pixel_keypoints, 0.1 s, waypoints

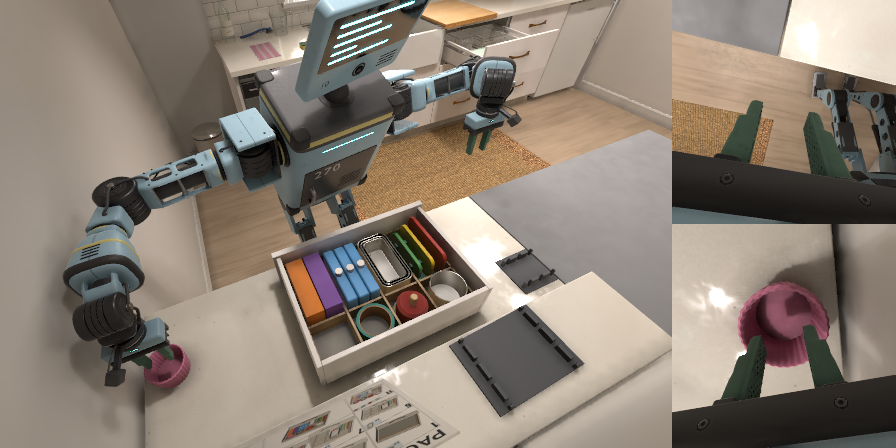R -406 308 730, 6 68 73, -92 33 -23, 36. L 447 -242 1019, 6 68 73, -92 33 -23, 41. Base. Camera 802, -6 -68 -73

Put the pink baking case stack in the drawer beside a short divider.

R304676538341699534317715534 L649334500630390500646382500 B500500500
